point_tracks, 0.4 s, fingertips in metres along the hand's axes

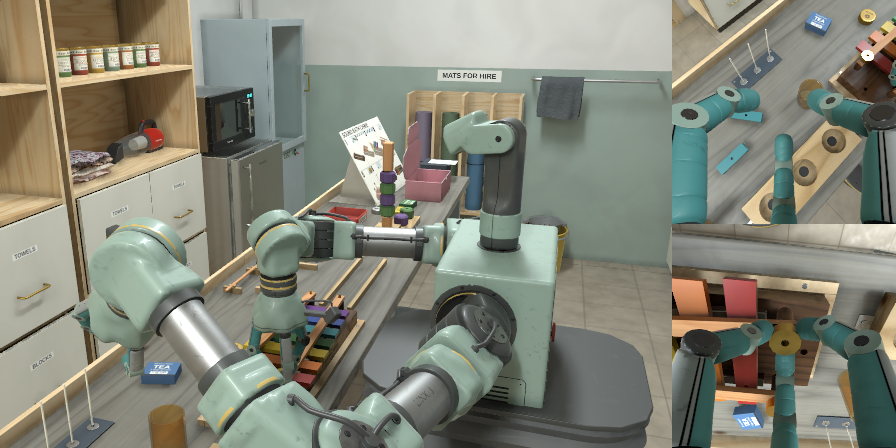R -92 250 1107, 1 95 30, -69 22 -69, 22, tips 0 -19 146, 18 10 147, -15 10 146. L -275 145 852, -33 44 83, 62 -56 54, 46, tips 0 31 146, 27 -16 146, -26 -15 147. Base. Camera 665, -1 -95 -30
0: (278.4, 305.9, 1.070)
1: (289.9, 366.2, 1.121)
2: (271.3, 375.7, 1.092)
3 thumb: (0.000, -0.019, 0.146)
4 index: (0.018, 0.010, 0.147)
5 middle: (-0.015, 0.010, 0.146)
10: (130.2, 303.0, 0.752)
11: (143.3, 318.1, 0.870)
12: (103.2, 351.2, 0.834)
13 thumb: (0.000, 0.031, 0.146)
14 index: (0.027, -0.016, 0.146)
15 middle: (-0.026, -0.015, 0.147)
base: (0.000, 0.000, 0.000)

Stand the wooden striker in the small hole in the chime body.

0: (278.6, 305.5, 1.070)
1: (291.1, 365.2, 1.123)
2: (270.6, 375.9, 1.091)
3 thumb: (0.000, -0.022, 0.146)
4 index: (0.020, 0.011, 0.146)
5 middle: (-0.017, 0.011, 0.146)
10: (130.3, 302.7, 0.752)
11: (143.5, 318.0, 0.870)
12: (103.3, 351.1, 0.835)
14 index: (0.026, -0.016, 0.146)
15 middle: (-0.027, -0.016, 0.147)
